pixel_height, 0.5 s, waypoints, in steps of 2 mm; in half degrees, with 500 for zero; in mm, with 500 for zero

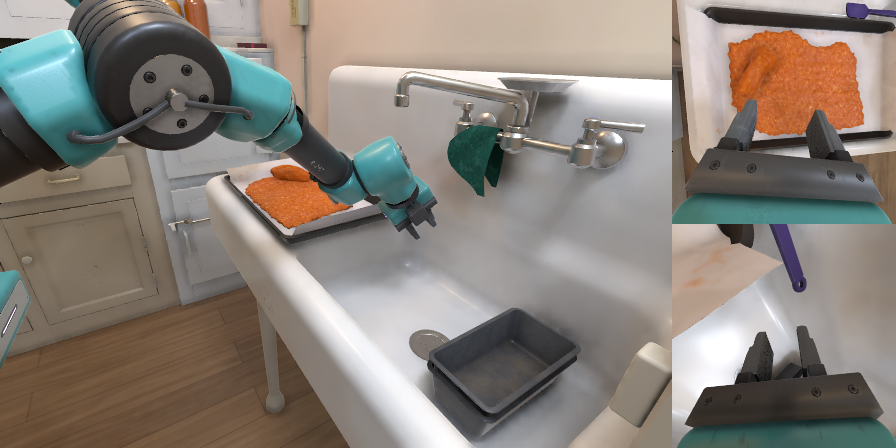R 182 317 654, 51 78 36, 78 -60 19, 32. L -194 185 902, 57 80 18, 35 -4 -93, 62. Camera 1203, 1 44 90, 100 -1 0

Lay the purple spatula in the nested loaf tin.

R414203455493474485500 L260134509
